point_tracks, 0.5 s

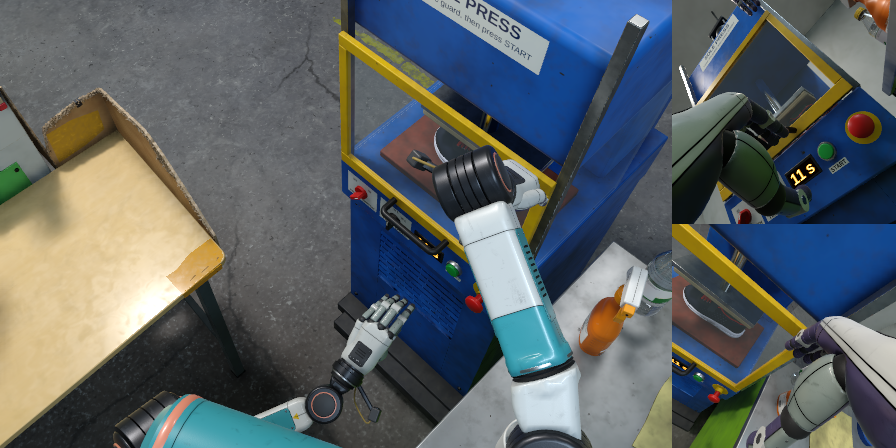R 223 -16 963, 2 52 85, 72 -60 35, 93, tips 15 -10 122, 21 103 119, 4 105 123, -13 105 119, -28 101 98. L 129 188 1326, 59 -45 66, -23 69 68, 60, tips 15 -10 122, 21 -85 123, 4 -85 123, -13 -85 119, -27 -86 105. Camera 2013, -2 -52 -85
0: (507.5, 161.5, 0.860)
1: (465.0, 235.8, 0.943)
2: (515.7, 189.1, 0.982)
3: (0.015, -0.010, 0.122)
4: (0.021, 0.103, 0.119)
5: (0.004, 0.105, 0.123)
6: (-0.013, 0.105, 0.119)
7: (-0.028, 0.101, 0.098)
10: (366.1, 353.8, 1.246)
11: (394.6, 330.2, 1.353)
12: (406.6, 305.8, 1.299)
13: (0.015, -0.010, 0.122)
14: (0.021, -0.085, 0.123)
15: (0.004, -0.085, 0.123)
16: (-0.013, -0.085, 0.119)
17: (-0.027, -0.086, 0.105)

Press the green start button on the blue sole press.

0: (492.9, 183.5, 0.843)
1: (450.9, 257.3, 0.926)
2: (503.1, 208.8, 0.965)
10: (366.2, 353.9, 1.247)
11: (394.6, 330.3, 1.354)
12: (406.7, 305.9, 1.299)
14: (0.021, -0.086, 0.123)
